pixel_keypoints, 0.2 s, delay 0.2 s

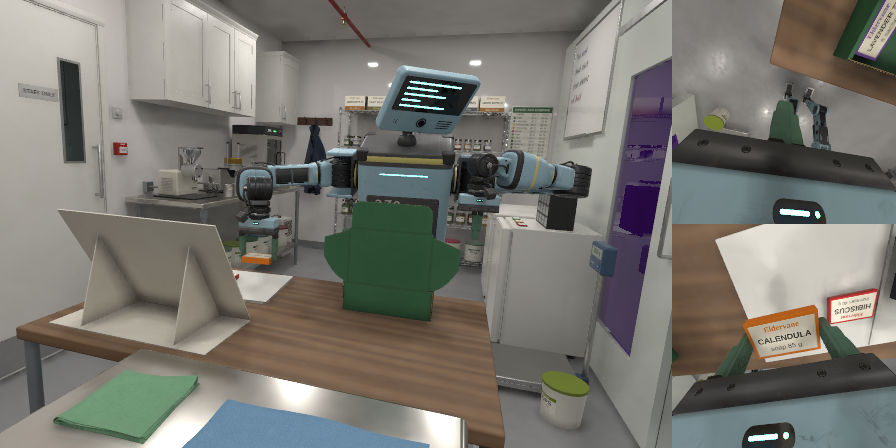R -236 100 1249, -4 99 16, -98 -7 18, 87. L 416 33 1222, -4 98 18, -97 -7 21, 0. Base. Camera 1280, 4 -98 -17

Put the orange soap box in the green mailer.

R443467484457528484427525484 L641456500632515501643516499 B500500500
